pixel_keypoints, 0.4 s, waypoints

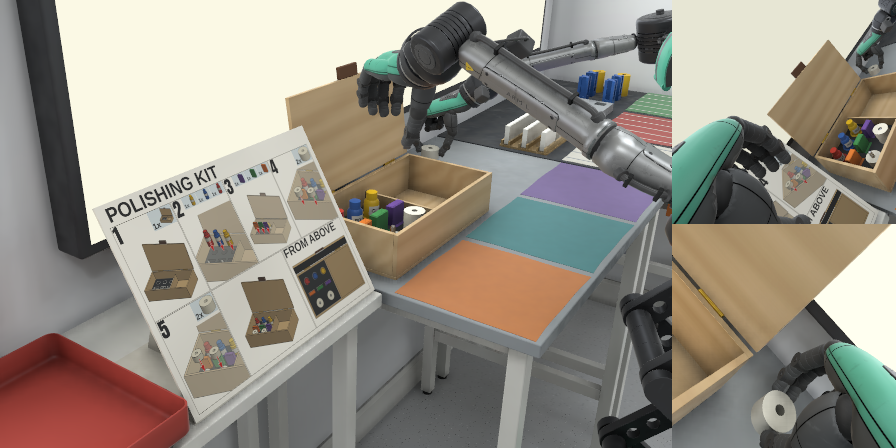R 211 -170 1680, -15 87 46, -95 -26 19, 33, tips 16 22 125, 24 70 125, 7 69 125, -10 42 56, -22 42 51. L 85 -135 1003, -11 70 71, 26 71 -66, 51, tips 15 -14 125, 21 -80 125, 4 -80 125, -12 -81 122, -28 -83 110. Base. Camera 1439, 0 -91 -42

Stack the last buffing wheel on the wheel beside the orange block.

R625285464622367466604364458t501512498i499494499m500495498r500499501l501499501 L579231500572375498553322501t500500500i500500500m500500500r500500500l500500500 B500499500
